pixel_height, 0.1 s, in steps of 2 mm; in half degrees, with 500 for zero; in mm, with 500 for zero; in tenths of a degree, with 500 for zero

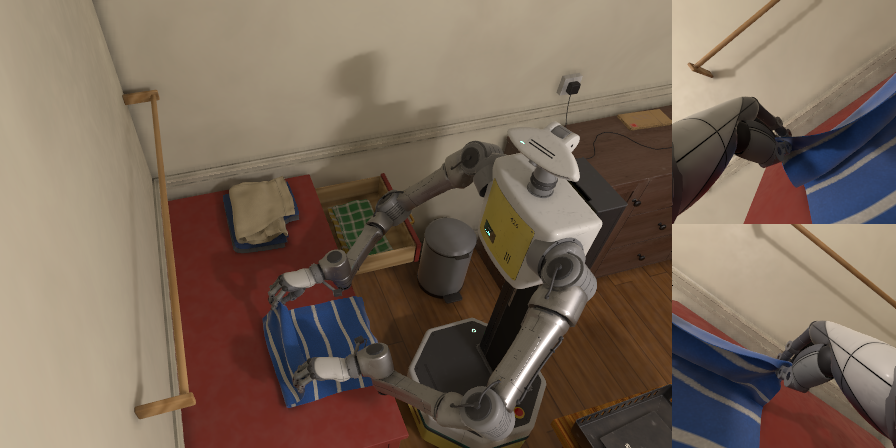R -184 1430 962, -61 75 -26, -69 -66 -28, 0, tips 19 53 131, 27 61 137, 6 56 134, -11 52 132. L -94 1427 700, -65 75 -12, 74 66 13, 0, tips 19 -54 131, 27 -61 137, 5 -58 135, -11 -51 131. Base. Camera 2328, 0 74 68, 100 0 0

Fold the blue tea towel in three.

R280305441t502526485i493474488m500491496r500500500 L306381441500500500500t503474485i493525488m500512493 B500500500
